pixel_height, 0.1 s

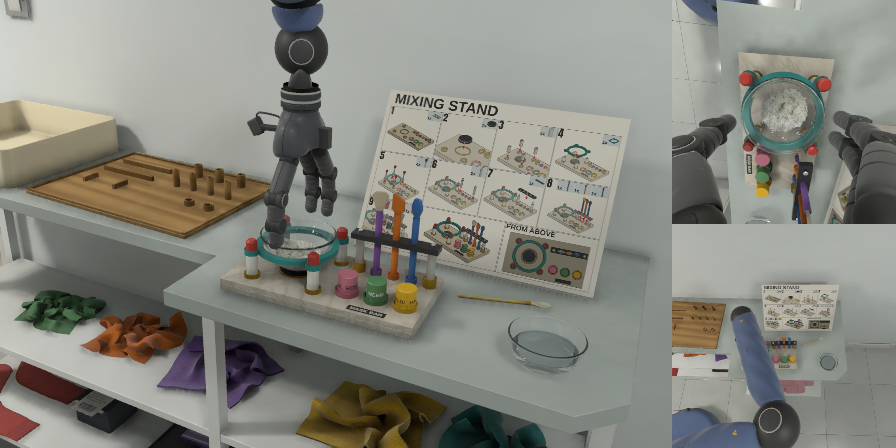R -45 405 959, 0 100 -1, 41 1 91, 126, tips 0 -75 176, 15 74 178, -15 73 178. Base. Camera 518, 1 40 92, 100 -3 0

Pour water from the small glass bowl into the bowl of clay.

R300215118500496500499t500501501i500498501 B500500500
